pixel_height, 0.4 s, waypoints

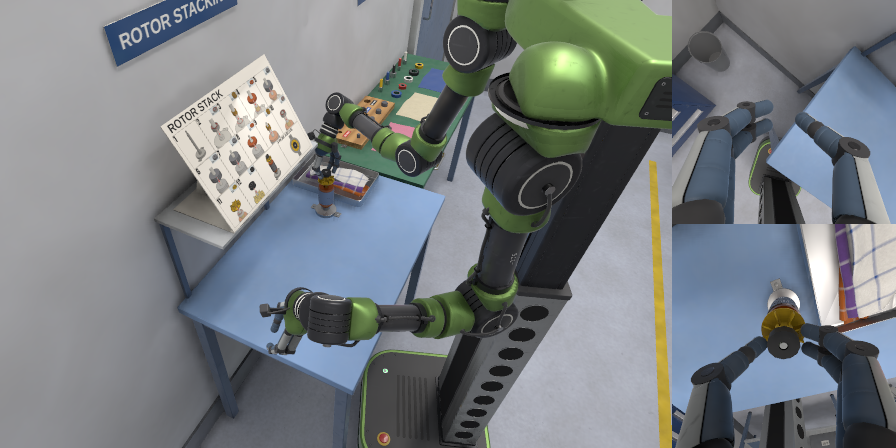R -11 965 1248, 1 100 -1, 64 0 76, 37, tips 0 -28 146, 12 27 147, -12 27 147. L -109 851 518, -47 88 4, -13 -12 98, 24, tips 0 21 146, 12 -20 147, -12 -20 146. Base. Camera 1153, 2 70 71, 100 -2 0

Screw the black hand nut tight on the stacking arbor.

R325171188500500500488t500505500i500495500m500493500 L275335302t500500500i500500500m500501500 B500500500
